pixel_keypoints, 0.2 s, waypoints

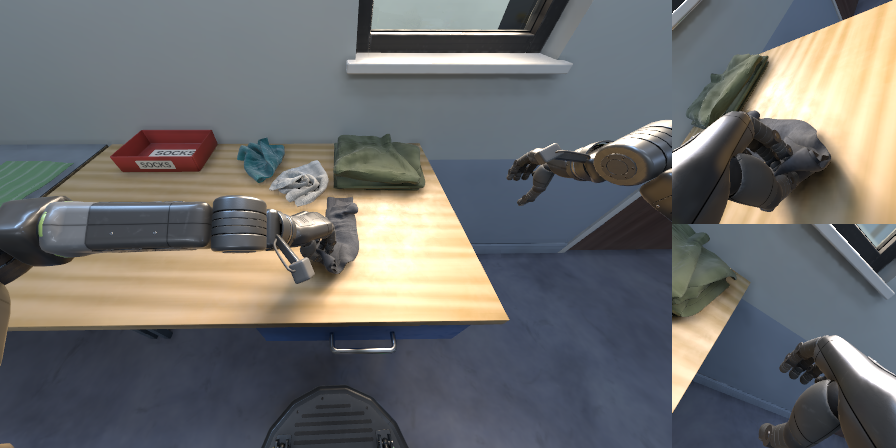R 438 -87 538, 2 52 85, 14 -85 51, 63, tips 15 8 124, 21 86 125, 4 86 125, -12 86 122, -28 88 110. L -34 66 494, 7 60 79, -69 60 -40, 2, tips 17 -38 124, 23 -56 125, 4 -55 125, -13 -49 122, -27 -52 110. Base. Head -2 39. Camera 1266, 0 -66 -75

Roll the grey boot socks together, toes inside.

R721384500686467496675424503i500500500m500500500r500500500l500500500 L484481514482543496488537494t502472487i497516493m501509496r500499500l500499500 B500500500 E501500
